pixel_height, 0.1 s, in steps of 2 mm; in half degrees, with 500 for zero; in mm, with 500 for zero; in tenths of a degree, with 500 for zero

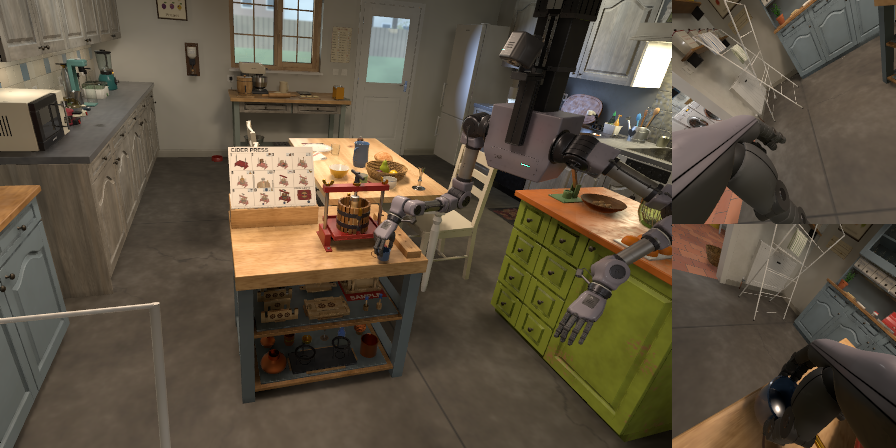R 279 868 1552, 0 100 0, -70 0 -71, 50, tips 15 13 124, 23 77 125, 5 78 125, -12 42 56, -28 40 52. L 804 801 1002, 0 100 0, 82 0 57, 96, tips 15 12 123, 26 -105 124, 5 -106 125, -16 -106 122, -40 -102 103. Base. Camera 1653, 3 43 90, 100 -7 0

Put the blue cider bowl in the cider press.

R383251391500500500486t502523496i499488498m500488497r500499500l500500500 L569329426
